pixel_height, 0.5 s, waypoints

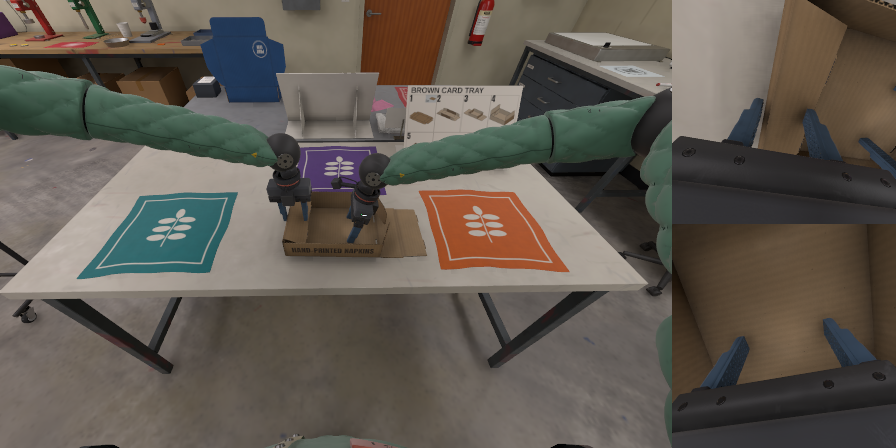R 45 569 549, -27 96 1, 2 0 100, 90. L -119 528 553, 4 100 0, 100 -4 -2, 49. Base. Head 0 45. Camera 586, 0 71 70, 100 0 0

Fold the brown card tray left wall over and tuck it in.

R350227011500500500500 L294217050500500504493 B500500500 E500499
